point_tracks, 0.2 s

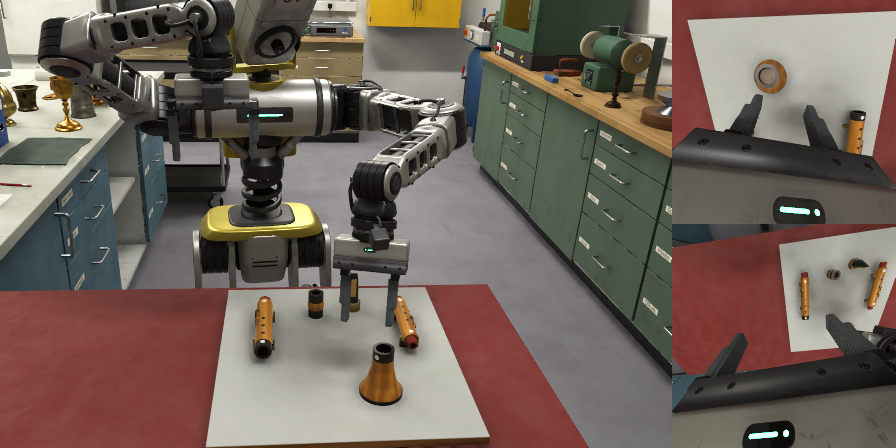R -194 -117 1026, -3 92 39, 98 -5 19, 110. L 49 142 987, -6 99 13, -98 -8 17, 58. Camera 643, 3 -92 -39
0: (210.7, 75.2, 0.979)
1: (172.7, 151.7, 1.014)
2: (254.9, 149.4, 1.038)
10: (371.7, 237.9, 0.972)
11: (341.5, 311.7, 0.994)
12: (391.5, 317.1, 0.980)

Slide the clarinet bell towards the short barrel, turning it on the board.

0: (210.5, 75.4, 0.979)
1: (172.6, 151.8, 1.014)
2: (254.7, 149.5, 1.038)
10: (372.5, 241.7, 0.954)
11: (349.8, 322.4, 0.959)
12: (400.2, 318.4, 0.971)
